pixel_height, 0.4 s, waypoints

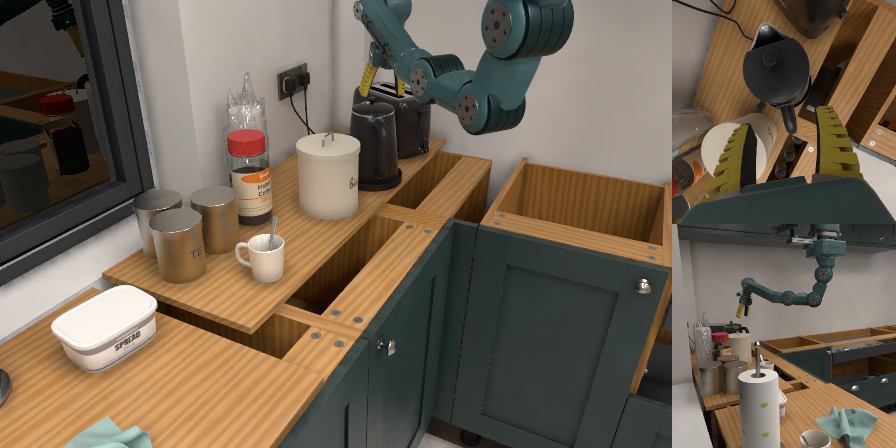R 118 395 1436, -7 96 28, 98 1 18, 74. Base. Camera 695, 0 48 88, 100 0 0

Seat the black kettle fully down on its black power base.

R381092299500499501499 B500500500
